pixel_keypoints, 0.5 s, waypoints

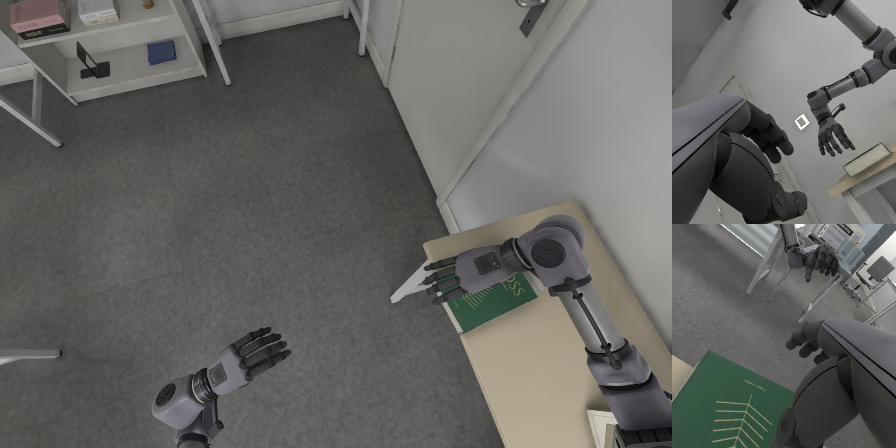R 275 140 719, -2 40 92, -96 24 -13, 96, tips 15 -20 120, 27 115 118, 5 118 118, -17 119 114, -42 114 94. L -117 267 678, 81 -26 53, -35 51 78, 39, tips 15 -20 124, 23 -74 126, 5 -74 125, -13 -75 122, -34 -75 110. Base. Head -8 69. Camera 792, 0 -36 -93

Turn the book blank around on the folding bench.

R687569493679571500636607493t501494497i500503498m500502500r500500500l500501499 L385736500440696504446686496t500500500i500500500m500500500r500500500l500500500 B500500500
